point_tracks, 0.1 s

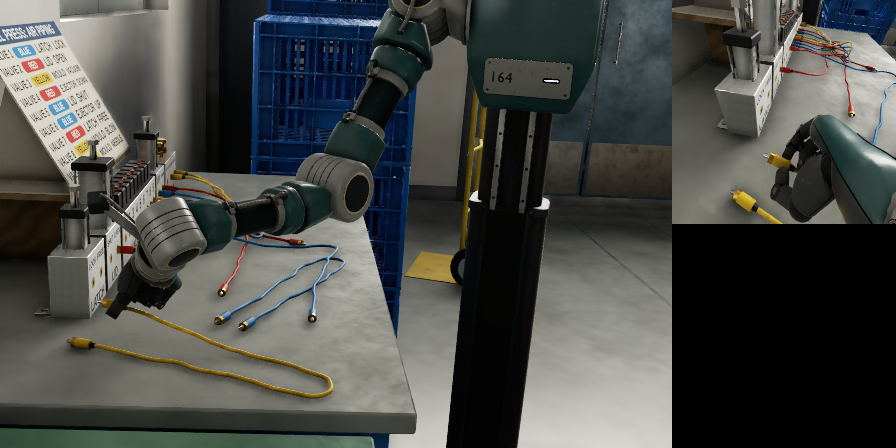R -319 127 1119, -55 79 27, 8 -28 96, 2, tips 18 34 106, 18 58 108, 6 45 63, -10 42 56, -22 41 51. Base. Camera 492, 5 -96 -28
0: (155.7, 245.9, 1.086)
1: (112.4, 313.4, 1.108)
2: (117.8, 307.4, 1.130)
3: (0.018, 0.034, 0.106)
4: (0.018, 0.058, 0.108)
5: (0.006, 0.045, 0.063)
6: (-0.010, 0.042, 0.056)
7: (-0.022, 0.041, 0.051)
base: (0.000, 0.000, 0.000)

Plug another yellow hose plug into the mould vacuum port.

0: (157.5, 241.9, 1.086)
1: (113.6, 308.5, 1.109)
2: (118.5, 303.3, 1.128)
3: (0.018, 0.037, 0.104)
4: (0.019, 0.053, 0.105)
5: (0.007, 0.045, 0.063)
7: (-0.021, 0.041, 0.051)
